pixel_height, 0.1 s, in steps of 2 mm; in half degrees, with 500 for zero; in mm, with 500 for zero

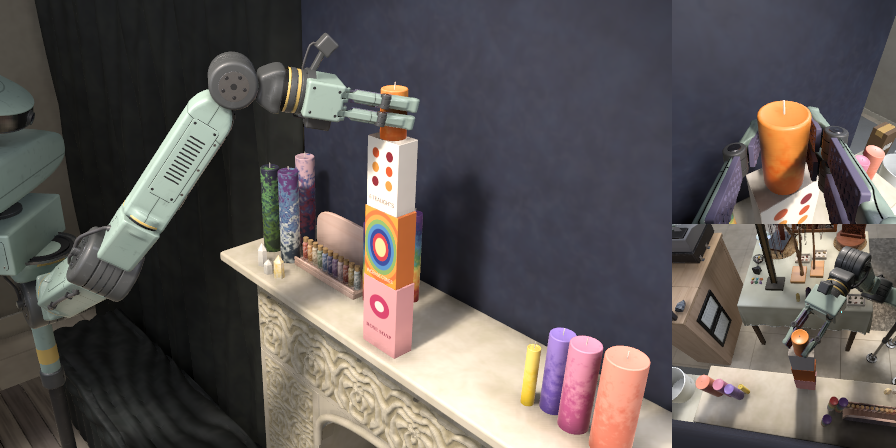R 92 276 1015, 96 21 17, 18 -1 -98, 38. Camera 1734, 0 42 91, 100 0 0

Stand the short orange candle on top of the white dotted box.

R398108728500500500518
